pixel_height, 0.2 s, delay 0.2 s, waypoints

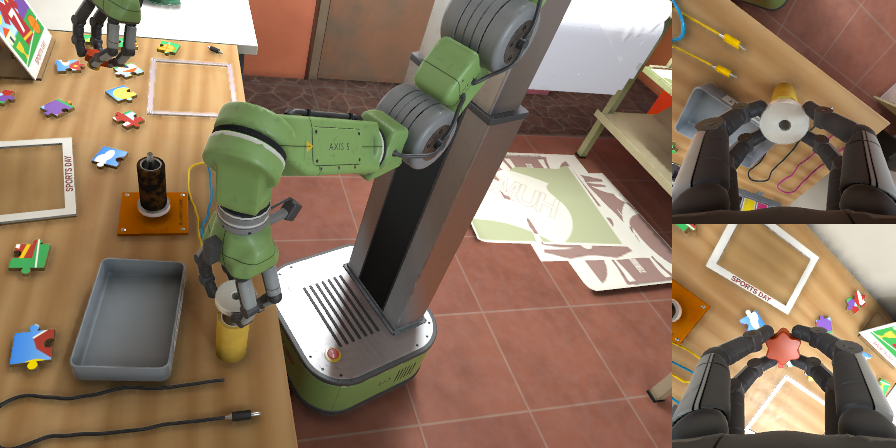R -349 512 893, -35 93 -15, -77 -19 61, 19, tips 19 -18 145, 18 16 145, -18 15 144, -18 -16 145. L -30 573 434, 0 100 0, 69 0 -73, 38, tips 19 28 146, 18 -27 146, -18 -27 146, -18 26 146. Base. Camera 706, 13 68 72, 98 -18 0

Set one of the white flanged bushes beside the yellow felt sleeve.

R096055194500500500485t499512495i500482492m500484493r500517492 L234298129500500500485t500485495i501525492m501524492r501475491 B500499500
